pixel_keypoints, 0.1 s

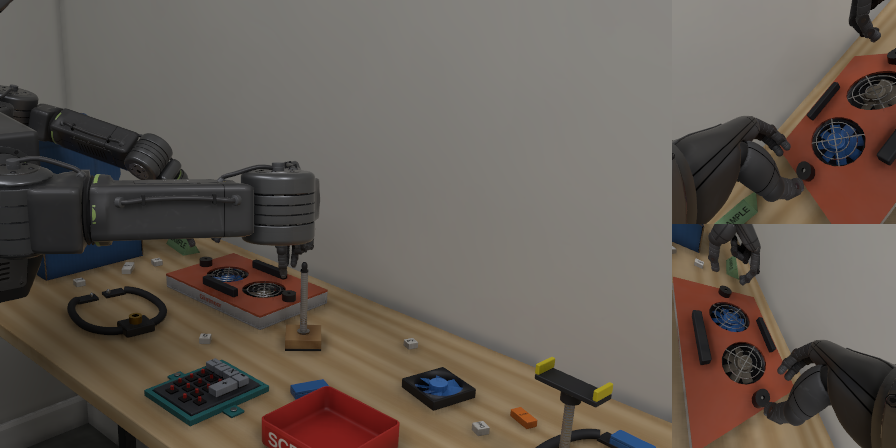R -88 75 1480, -2 95 31, 15 -31 94, 38, tips 13 14 104, 20 65 105, 5 65 105, -8 34 56, -18 33 50. L -260 29 1634, 0 95 33, -82 18 -54, 38, tips 13 -14 104, 20 -65 105, 5 -65 105, -9 -34 55, -18 -33 50. Base. Camera 629, 3 -95 -31

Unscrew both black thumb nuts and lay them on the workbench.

R451481507446586504453566508t500500500i500500500m500500500r500500500l501500500 L365439505353531502381522505t500500500i500500500m500500500r500500500l500500500 B500500500
